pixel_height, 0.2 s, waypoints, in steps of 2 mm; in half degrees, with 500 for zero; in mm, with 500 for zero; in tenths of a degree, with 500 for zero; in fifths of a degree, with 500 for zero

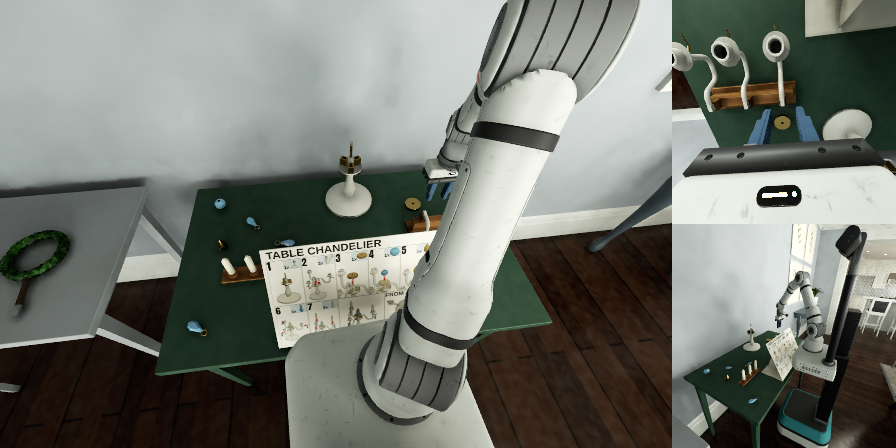R 288 593 539, 0 100 1, -99 0 -12, 34. Base. Head -10 54. Camera 1568, 0 81 59, 100 0 0

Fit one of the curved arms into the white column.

R434199477 B500500500
